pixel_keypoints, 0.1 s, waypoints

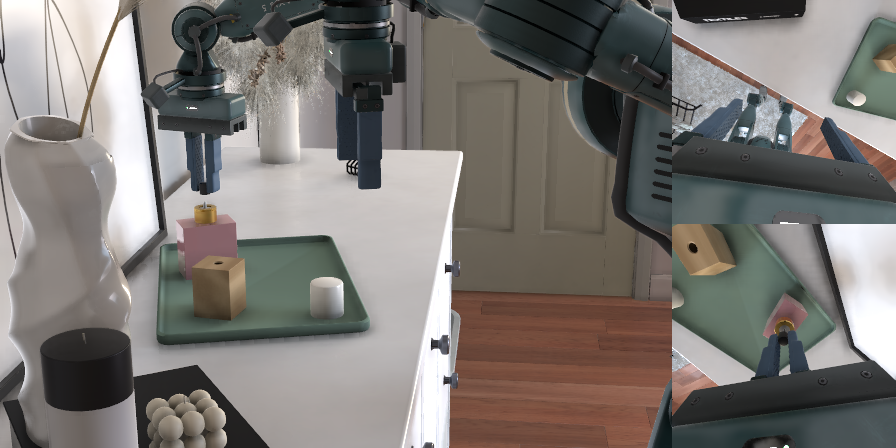R -177 -57 1520, 2 95 30, -92 -11 39, 13. L 21 -61 1089, 2 96 28, -16 -28 95, 110. Base. Camera 1467, -2 -96 -28

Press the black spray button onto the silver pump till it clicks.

R365323504376453506363451502 L519219500 B500500500
